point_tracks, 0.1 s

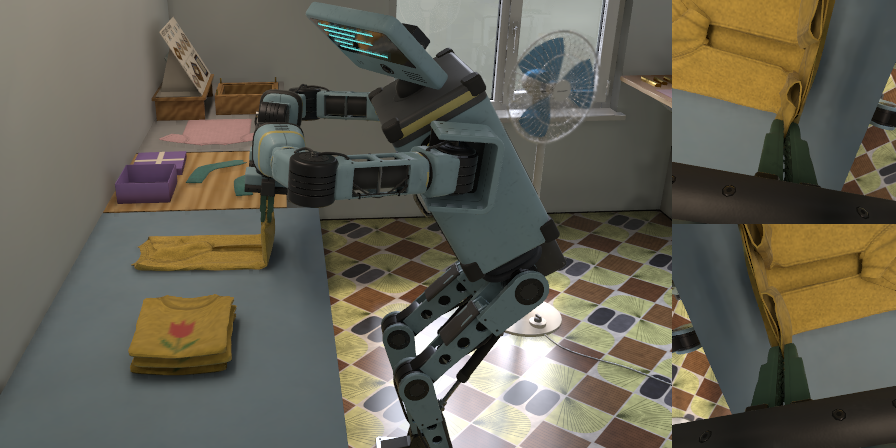R -177 -78 1972, -9 94 32, -99 -7 -9, 4. L -172 -18 1841, -10 88 46, 99 7 9, 4. Base. Camera 853, 0 -92 -40
0: (270.7, 149.0, 1.934)
1: (272.3, 193.7, 1.973)
2: (263.4, 193.0, 1.971)
10: (268.1, 170.9, 1.786)
11: (270.0, 215.9, 1.842)
12: (260.4, 215.2, 1.840)
base: (0.000, 0.000, 0.000)

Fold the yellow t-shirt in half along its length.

0: (269.8, 149.5, 1.934)
1: (271.2, 194.2, 1.973)
2: (262.9, 193.6, 1.972)
10: (266.9, 171.5, 1.786)
11: (269.0, 216.5, 1.842)
12: (259.5, 215.8, 1.840)
base: (0.027, -0.001, 0.001)
